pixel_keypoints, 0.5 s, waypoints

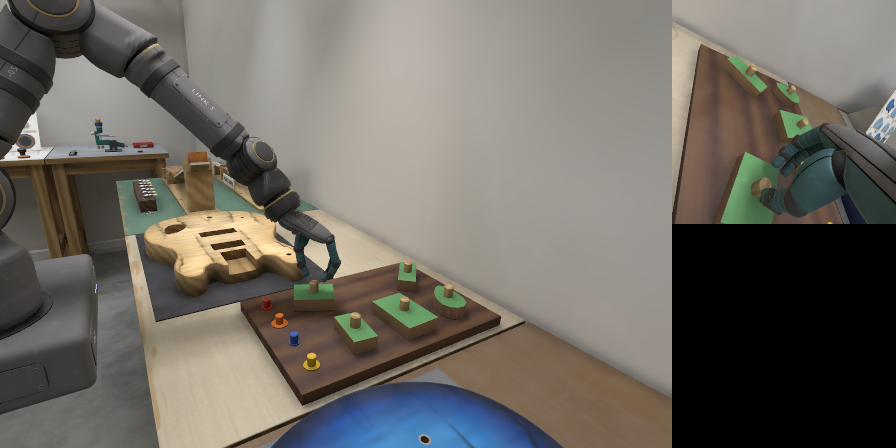R -36 84 667, -2 95 32, 96 11 -25, 23, tips 13 22 105, 20 57 105, 5 58 105. Base. Camera 368, 2 -95 -32

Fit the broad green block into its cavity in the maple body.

R478491512469586508485589514t500507499i500494500m500494500 B500500500
